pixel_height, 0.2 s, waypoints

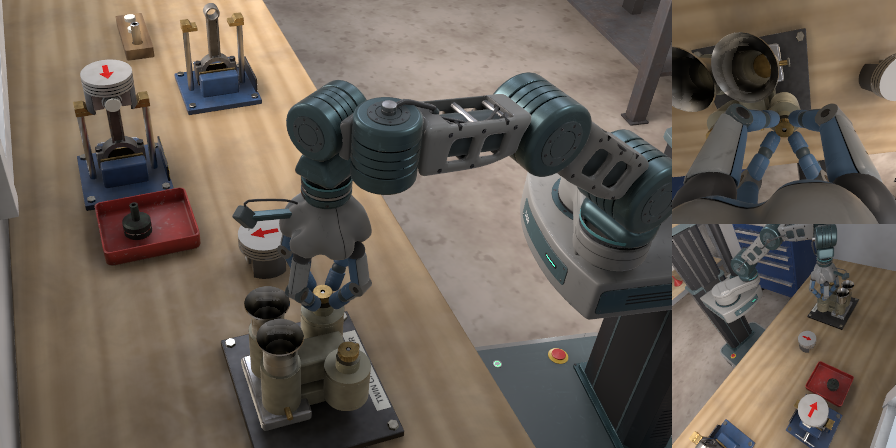R 5 742 729, -1 100 0, 58 0 82, 24, tips 0 -21 157, 22 0 158, 0 21 158, -21 0 158. Camera 875, 2 65 76, 100 -3 0

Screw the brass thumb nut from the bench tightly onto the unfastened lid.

R322287136501463499510t500495499i504500499m500505499r494500499
